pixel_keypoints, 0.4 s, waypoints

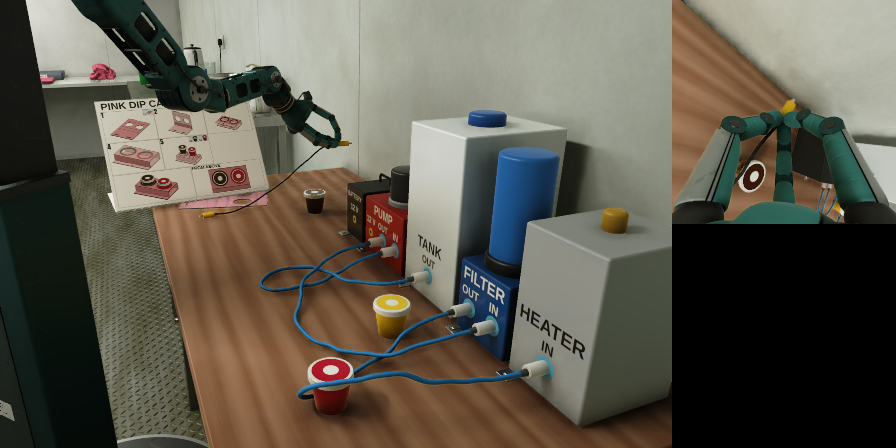R -3 -222 1423, 82 53 20, 29 -9 -95, 4, tips 0 -11 152, 7 4 150, -10 6 152. Base. Camera 450, 0 -94 -35

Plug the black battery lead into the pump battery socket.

R459313490496353487498350493t500502499i500500500m503498499 B500500500
